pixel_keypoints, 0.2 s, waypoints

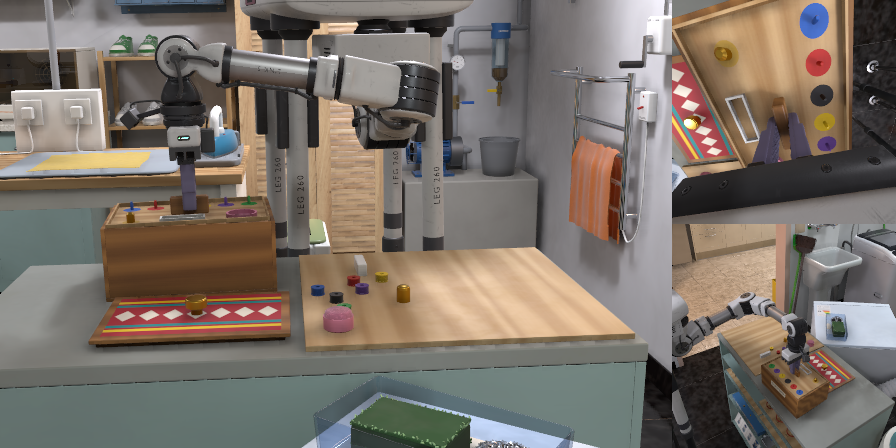R -231 -36 1305, 3 97 23, -14 -22 97, 14. Base. Camera 390, -2 -97 -23

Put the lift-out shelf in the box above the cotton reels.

R350365502355479507354476497 B500500500
